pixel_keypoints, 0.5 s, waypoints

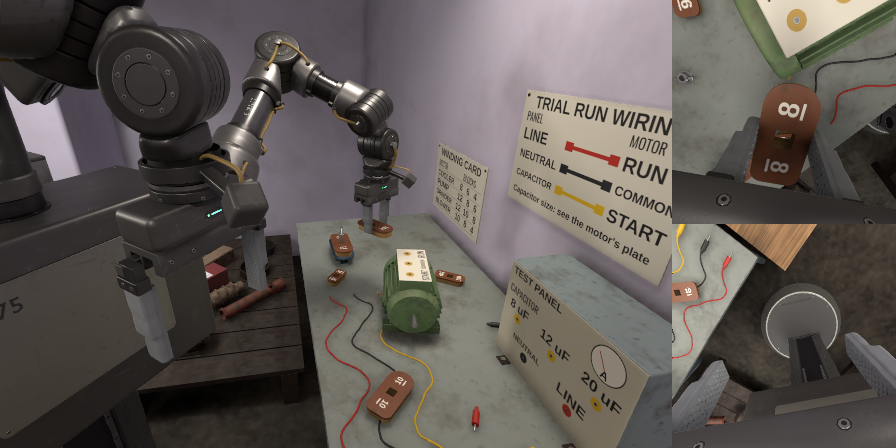R -119 82 364, 2 91 42, -52 37 -77, 110. L 101 3 941, 2 91 42, -74 29 -60, 45. Camera 1400, -2 -91 -42

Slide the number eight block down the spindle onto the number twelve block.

R356451500423576500319685500 L505429693497487701514485668
